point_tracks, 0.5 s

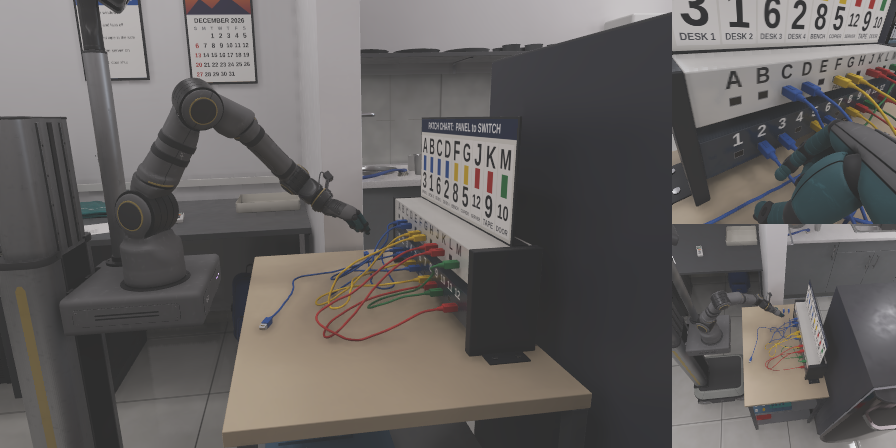R 67 16 1162, 52 65 56, 63 16 -76, 14, tips 13 21 104, 13 58 105, 5 36 62. Base. Camera 394, -3 -97 -23
0: (337.0, 197.8, 1.095)
1: (356.5, 228.0, 1.175)
2: (365.2, 230.2, 1.150)
3: (0.013, 0.021, 0.104)
4: (0.013, 0.058, 0.105)
5: (0.005, 0.036, 0.062)
base: (0.000, 0.000, 0.000)

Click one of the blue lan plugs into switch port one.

0: (358.1, 207.7, 1.132)
1: (356.0, 234.4, 1.231)
2: (368.1, 234.6, 1.225)
3: (0.013, 0.020, 0.104)
4: (0.012, 0.058, 0.105)
5: (0.005, 0.035, 0.062)
